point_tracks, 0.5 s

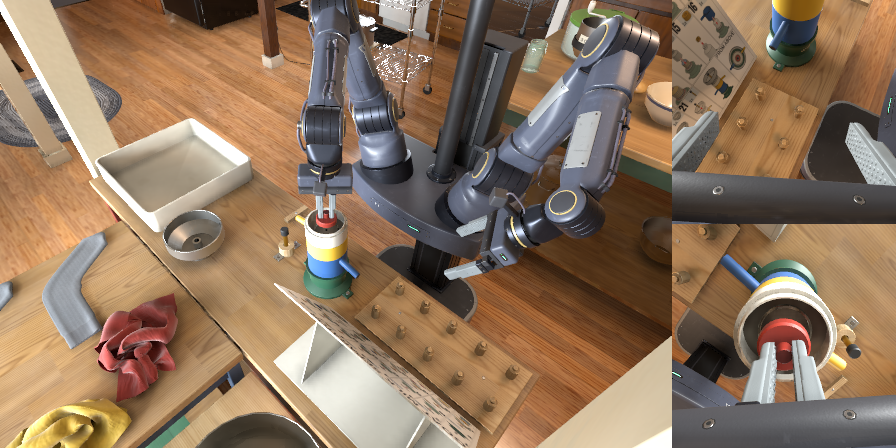R -22 -28 910, 0 69 73, -100 1 0, 13. L 245 54 809, -62 33 72, 39 -67 64, 110. Base. Camera 1670, 0 -69 -72
0: (324.2, 168.7, 0.822)
1: (332.7, 210.6, 0.910)
2: (318.0, 210.7, 0.909)
10: (513.5, 231.6, 0.723)
11: (463.4, 228.3, 0.850)
12: (450.9, 274.6, 0.768)
base: (0.000, 0.000, 0.000)

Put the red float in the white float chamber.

0: (324.1, 174.7, 0.834)
1: (332.1, 215.6, 0.921)
2: (318.6, 215.7, 0.921)
10: (513.4, 231.5, 0.723)
11: (463.3, 228.3, 0.850)
12: (450.8, 274.5, 0.768)
